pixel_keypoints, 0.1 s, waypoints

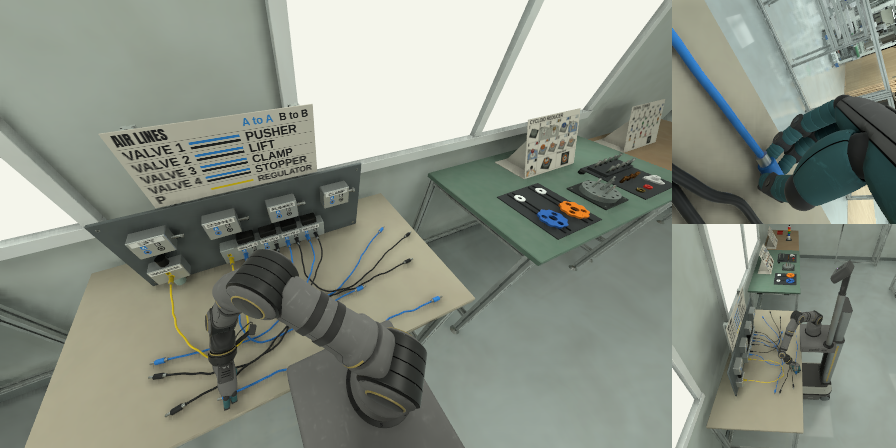R -285 454 599, -26 80 54, 39 60 -70, 9, tips 13 29 104, 20 51 105, 5 50 105. Base. Camera 760, 0 -69 -72

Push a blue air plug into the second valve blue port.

R392721486392744483393756493t502518493i499491497m500491496 B500501500
